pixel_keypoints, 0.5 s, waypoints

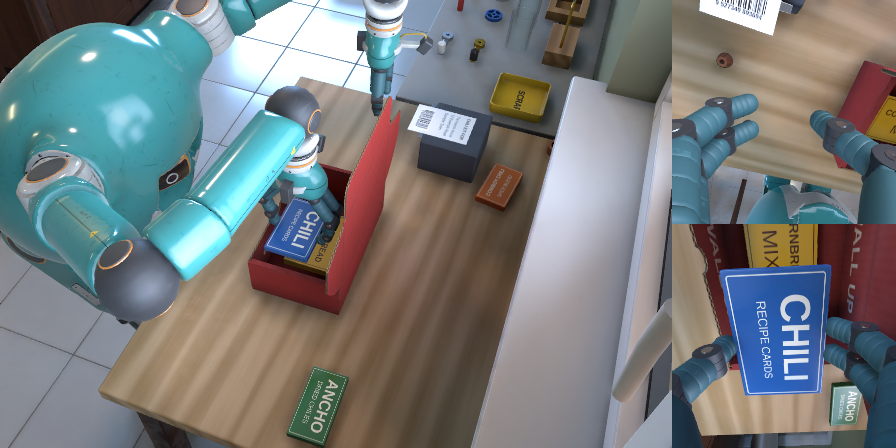R -55 1 1112, 1 63 78, 93 27 -23, 67, tips 0 -46 146, 12 39 147, -12 38 146. L 77 -228 1261, 0 63 78, -13 77 -62, 40, tips 0 29 146, 12 -28 147, -12 -28 147. Base. Camera 1000, 0 -63 -78

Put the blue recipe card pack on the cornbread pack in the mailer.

R483413577466478569506494573t500511499i500491499m500491499 L545226500540328499543292502t500500500i500499500m500500500
